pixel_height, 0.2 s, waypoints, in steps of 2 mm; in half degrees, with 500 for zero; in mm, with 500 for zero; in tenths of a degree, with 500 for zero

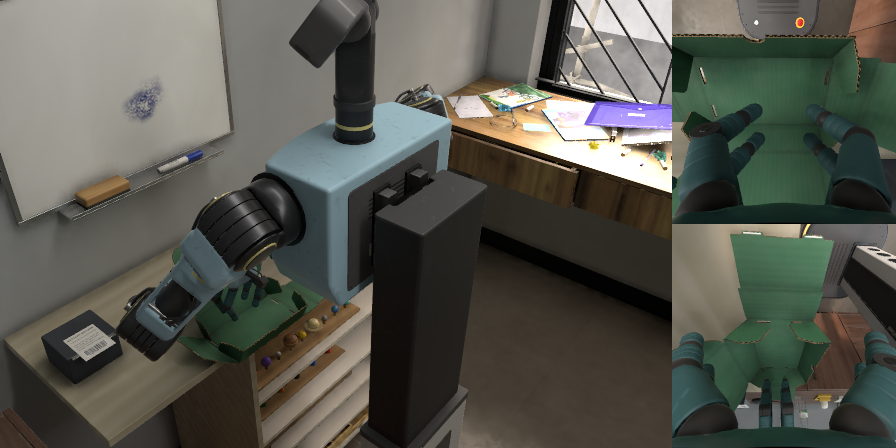R -106 925 1203, -24 91 -33, 79 -1 -61, 112, tips 19 -86 120, 19 85 120, -19 86 119, -19 -85 119. L -221 928 1085, -3 100 3, -66 0 -76, 44, tips 18 30 131, 19 -30 131, -19 -30 131, -19 31 131. Base. Camera 1865, 0 55 84, 100 0 0

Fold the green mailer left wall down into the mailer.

R298271465490496507500t500500500i500501499m500500500r500500500 L239318445500500501499i500500500 B500500500
